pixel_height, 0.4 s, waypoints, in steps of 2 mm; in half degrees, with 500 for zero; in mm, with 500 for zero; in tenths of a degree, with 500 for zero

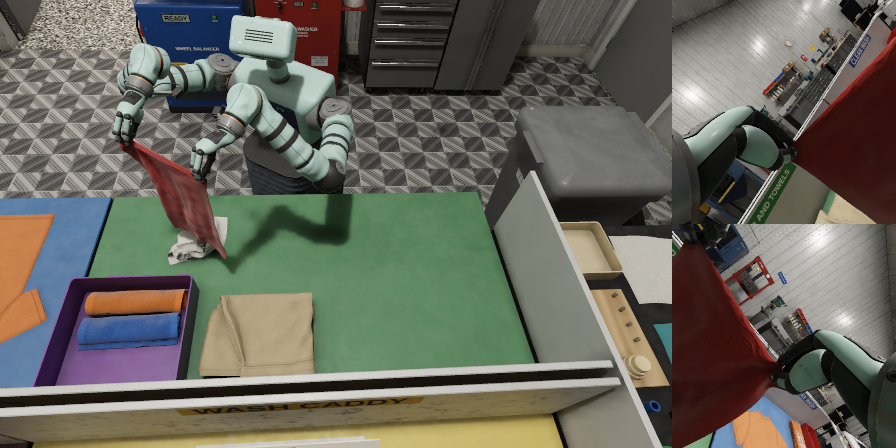R -467 701 727, -25 85 -47, -11 -51 -86, 0, tips 14 34 103, 18 47 105, 4 47 104. L -272 701 620, -25 85 -47, 44 53 73, 0, tips 14 -34 103, 18 -46 105, 3 -45 104. Base. Camera 1953, 4 81 58, 100 -5 0

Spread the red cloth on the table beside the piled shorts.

R127139626500500500501t500504498i499494498m500500499 L201176626500500500501t499494498i500505498m500500500
